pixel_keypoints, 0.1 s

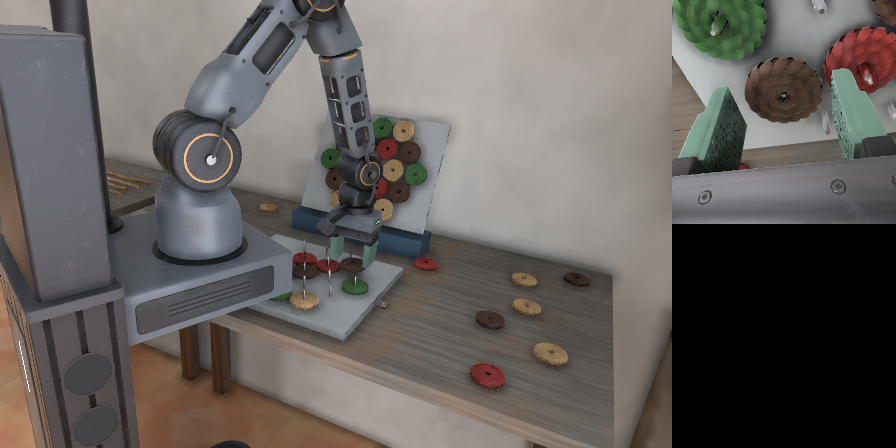R 36 66 1067, -6 93 37, -89 -22 41, 62. Base. Camera 524, 6 -93 -37

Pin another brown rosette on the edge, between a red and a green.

R520465499528550504504540495 B500500500
